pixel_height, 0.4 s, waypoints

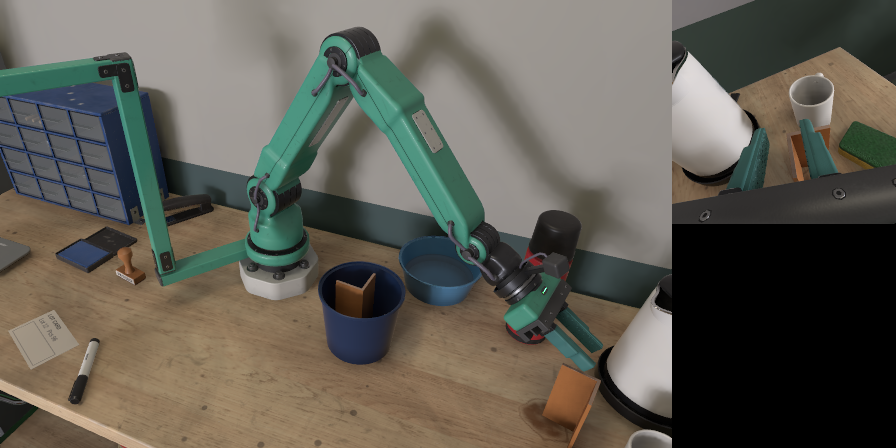R 372 545 492, 69 50 -52, -61 0 -80, 33. Camera 712, 1 55 83, 100 -1 0

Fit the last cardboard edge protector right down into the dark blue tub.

R585354159535500545500
